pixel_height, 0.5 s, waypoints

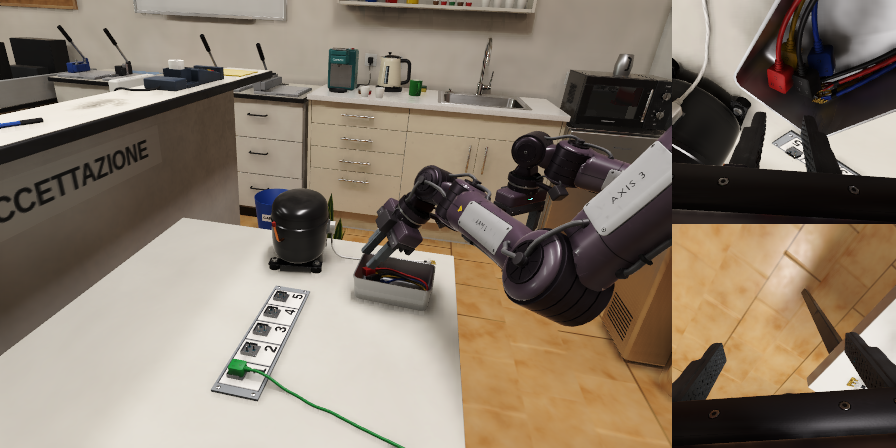R 416 433 873, 0 100 0, -88 0 -48, 110. L 95 454 805, -52 84 15, 22 30 -93, 32. Camera 537, 2 43 90, 100 -5 0

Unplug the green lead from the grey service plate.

R510238104500500500500 L305300077479530499508
